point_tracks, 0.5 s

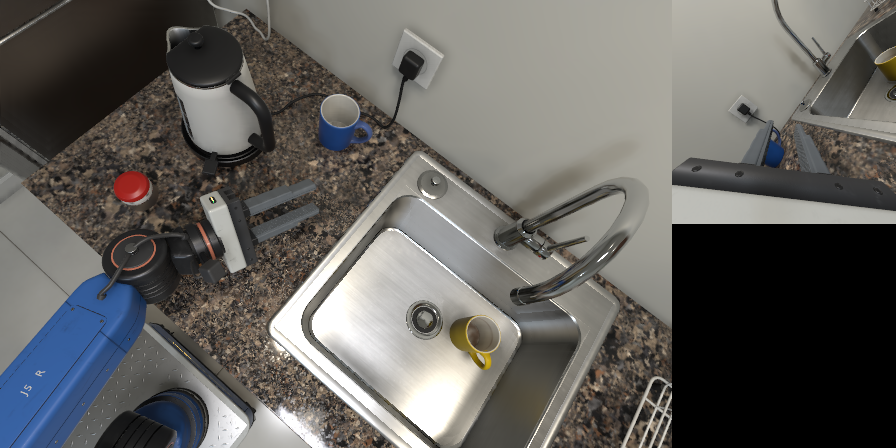R -47 -44 632, 84 -39 37, 7 77 64, 40. Camera 1619, 11 -30 -95
0: (242.4, 224.8, 0.587)
1: (305.4, 183.1, 0.613)
2: (309.5, 211.1, 0.651)

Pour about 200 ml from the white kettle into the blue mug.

0: (199.3, 208.2, 0.577)
1: (258.2, 157.9, 0.602)
2: (262.3, 181.3, 0.651)
